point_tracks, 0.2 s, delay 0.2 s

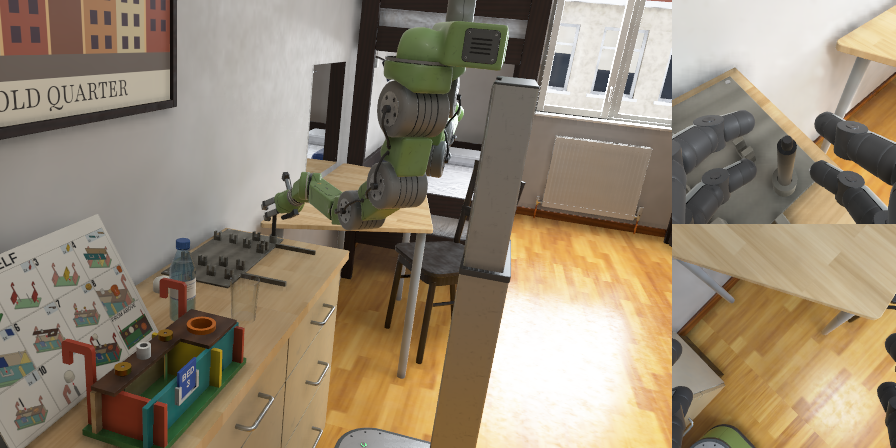R 306 -206 2149, -33 71 62, 87 -3 50, 126, tips 18 -74 147, 18 74 147, -18 74 147, -18 -74 147. L -196 -38 1881, -49 28 83, 84 -9 53, 38, tips 19 27 146, 18 -27 147, -18 -27 146, -18 27 146. Base. Camera 686, 9 -94 -32
0: (432.0, 141.2, 2.074)
1: (401.9, 166.8, 2.112)
2: (433.4, 167.4, 2.185)
3: (0.018, -0.074, 0.147)
4: (0.018, 0.074, 0.147)
5: (-0.018, 0.074, 0.147)
6: (-0.018, -0.074, 0.147)
10: (290.2, 199.6, 1.782)
11: (282.5, 210.5, 1.896)
12: (266.4, 212.0, 1.866)
13: (0.019, 0.027, 0.146)
14: (0.018, -0.027, 0.147)
15: (-0.018, -0.027, 0.146)
16: (-0.018, 0.027, 0.146)
base: (0.000, 0.000, 0.000)

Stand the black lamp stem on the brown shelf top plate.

0: (431.9, 141.3, 2.074)
1: (401.8, 166.8, 2.113)
2: (433.3, 167.4, 2.185)
10: (288.0, 203.1, 1.800)
11: (280.8, 213.7, 1.914)
12: (264.7, 215.4, 1.884)
